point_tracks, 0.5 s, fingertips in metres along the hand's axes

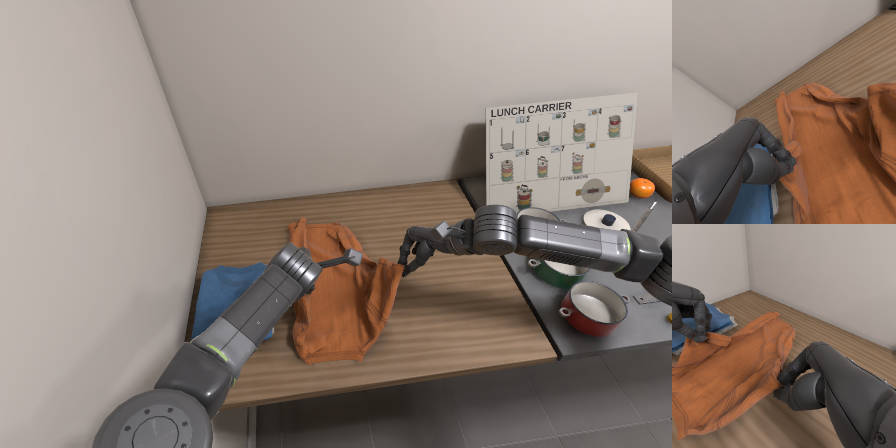R 144 94 824, -40 77 50, -38 -63 68, 0, tips 14 39 125, 22 47 125, 7 48 126, -10 43 56, -22 42 51. L -59 131 814, 9 68 73, 24 69 -68, 0, tips 14 -41 125, 22 -45 124, 7 -53 126, -10 -43 56, -22 -42 51. Base. Camera 764, -4 -72 -69
0: (431.8, 223.8, 0.765)
1: (404.8, 270.4, 0.818)
2: (400.1, 263.8, 0.831)
3 thumb: (0.014, 0.039, 0.125)
4 index: (0.022, 0.047, 0.125)
5 middle: (0.007, 0.048, 0.126)
6 ring: (-0.010, 0.043, 0.056)
7 little: (-0.022, 0.042, 0.051)
10: (297.8, 249.3, 0.727)
11: (308.0, 289.1, 0.807)
12: (306.2, 281.5, 0.821)
13 thumb: (0.014, -0.041, 0.125)
14 index: (0.022, -0.045, 0.124)
15 middle: (0.007, -0.053, 0.126)
16 ring: (-0.010, -0.043, 0.056)
17 little: (-0.022, -0.042, 0.051)
base: (0.000, 0.000, 0.000)

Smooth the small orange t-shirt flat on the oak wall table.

0: (431.9, 223.7, 0.765)
1: (404.8, 270.4, 0.818)
2: (400.2, 263.8, 0.831)
3 thumb: (0.018, 0.064, 0.115)
4 index: (0.020, 0.037, 0.120)
5 middle: (0.005, 0.037, 0.120)
10: (285.0, 244.5, 0.712)
11: (300.0, 284.8, 0.793)
12: (298.7, 277.0, 0.807)
13 thumb: (0.017, -0.064, 0.116)
14 index: (0.021, -0.039, 0.122)
15 middle: (0.005, -0.042, 0.121)
17 little: (-0.021, -0.041, 0.051)
